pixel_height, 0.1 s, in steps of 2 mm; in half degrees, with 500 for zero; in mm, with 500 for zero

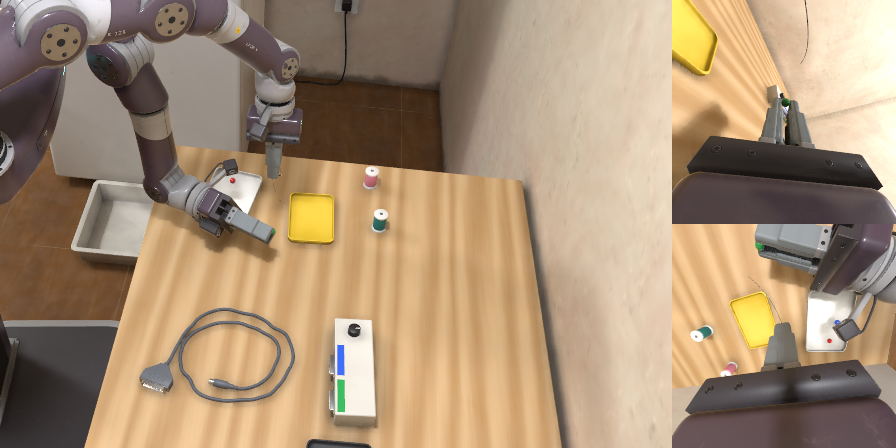R -19 1060 1119, 3 99 -16, -100 4 8, 0. L -26 1112 1002, 88 3 -48, -22 -87 -45, 11. Camera 1974, 7 73 68, 100 -9 0

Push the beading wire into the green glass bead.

L264233431500500500489
